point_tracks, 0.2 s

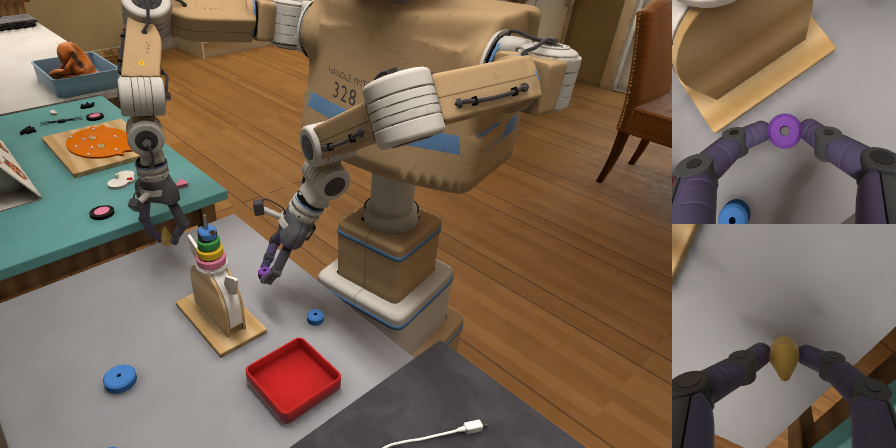R -359 28 1088, -1 84 55, -96 -16 22, 18, tips 0 -17 146, 0 17 147. L -135 92 990, -50 75 43, -12 -55 83, 20, tips 0 19 145, 0 -17 146. Base. Camera 704, 1 -84 -55
0: (155.5, 186.8, 1.022)
1: (173.8, 237.7, 1.083)
2: (157.8, 234.8, 1.092)
3: (0.000, -0.017, 0.146)
4: (0.000, 0.017, 0.147)
10: (294.0, 224.0, 0.939)
11: (265.0, 264.2, 1.007)
12: (265.0, 277.2, 0.974)
13: (0.000, 0.019, 0.145)
14: (0.000, -0.017, 0.146)
base: (0.000, 0.000, 0.000)

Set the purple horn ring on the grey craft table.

0: (155.5, 186.8, 1.021)
1: (170.7, 237.2, 1.085)
2: (160.9, 235.4, 1.090)
3: (0.000, -0.012, 0.144)
4: (0.000, 0.009, 0.144)
10: (296.2, 240.2, 0.969)
11: (267.4, 282.6, 1.026)
12: (268.7, 290.7, 1.005)
13: (0.000, 0.005, 0.139)
14: (0.000, 0.004, 0.137)
